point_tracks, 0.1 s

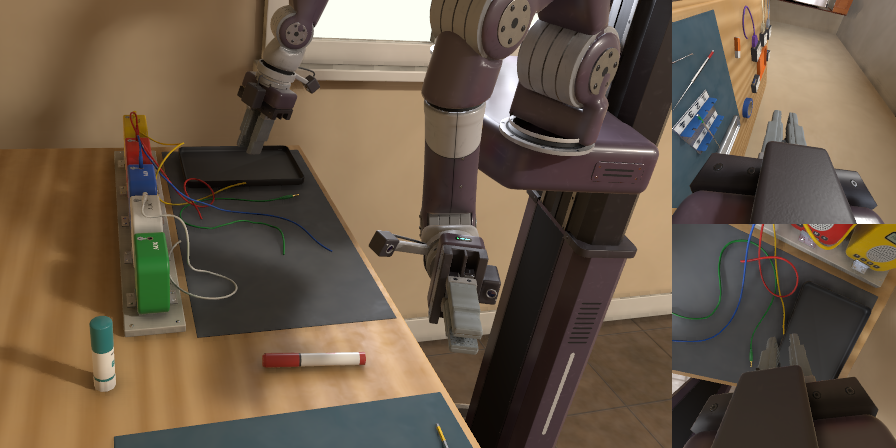R -158 -147 1255, -37 84 41, -70 -54 46, 18. L 130 112 692, -6 50 -87, 10 -86 -50, 10. Camera 602, 11 -86 -49
0: (270.8, 82.7, 1.207)
1: (255.8, 147.9, 1.246)
2: (242.5, 137.9, 1.264)
10: (453.4, 267.8, 0.795)
11: (466.6, 322.1, 0.684)
12: (460.8, 344.9, 0.699)

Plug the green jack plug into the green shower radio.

0: (272.6, 89.4, 1.198)
1: (267.2, 155.9, 1.242)
2: (254.3, 147.3, 1.263)
10: (453.5, 267.8, 0.795)
11: (466.7, 322.0, 0.684)
12: (460.9, 344.9, 0.699)
